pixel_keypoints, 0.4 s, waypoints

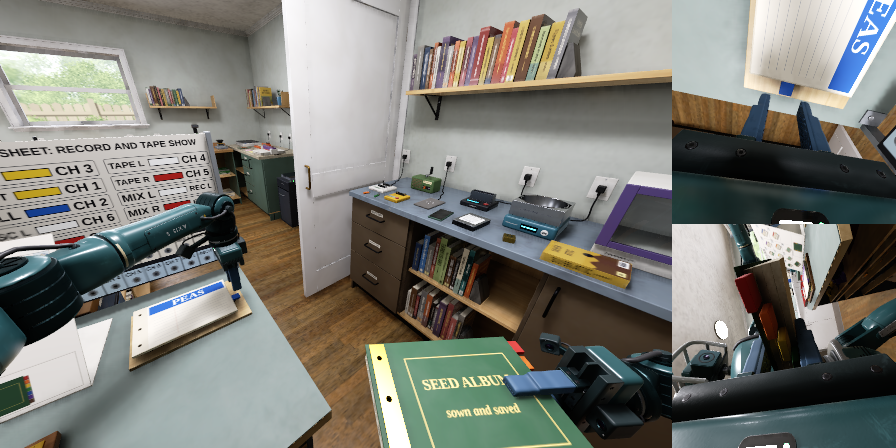R 228 219 299, -100 3 -4, 1 91 43, 27. L -267 150 611, 1 90 43, -61 -34 72, 34. Base. Camera 474, 0 -90 -43

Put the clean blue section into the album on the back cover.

R763745499680739504671764487 L390547532396595530402611531 B500500500
